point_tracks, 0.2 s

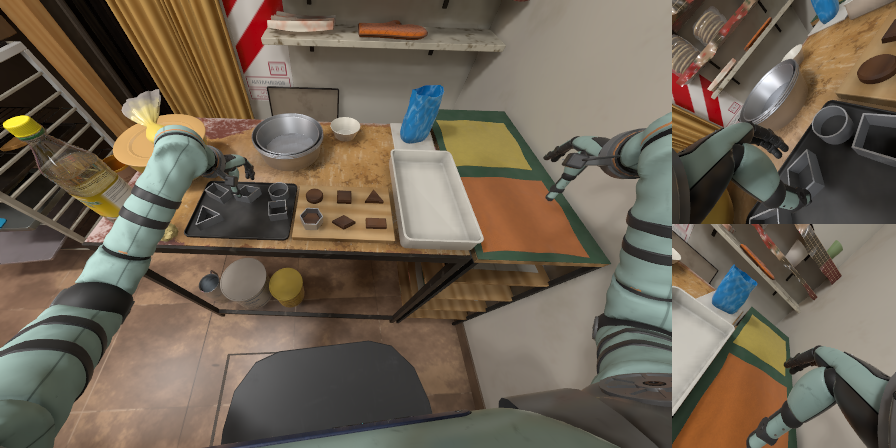R 421 -95 437, 5 42 91, 37 -85 38, 81, tips 13 -10 103, 18 89 104, 3 90 105. L -243 -105 596, -2 55 83, -23 81 -54, 53, tips 13 -7 104, 18 -72 105, 3 -72 105. Base. Camera 497, 2 -56 -83
0: (618.0, 123.8, 0.328)
1: (550.6, 195.1, 0.418)
2: (550.8, 155.3, 0.456)
3: (0.013, -0.010, 0.103)
4: (0.018, 0.089, 0.104)
5: (0.003, 0.090, 0.105)
10: (226.2, 145.6, 0.496)
11: (237.3, 193.7, 0.576)
12: (249.7, 174.2, 0.616)
13: (0.013, -0.007, 0.104)
14: (0.018, -0.072, 0.105)
15: (0.003, -0.072, 0.105)
base: (0.000, 0.000, 0.000)

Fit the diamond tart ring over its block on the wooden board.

0: (617.7, 123.8, 0.329)
1: (550.4, 195.0, 0.419)
2: (550.6, 155.3, 0.456)
10: (229.5, 152.7, 0.511)
11: (239.9, 198.6, 0.591)
12: (251.8, 179.3, 0.631)
13: (0.012, -0.006, 0.104)
14: (0.018, -0.071, 0.105)
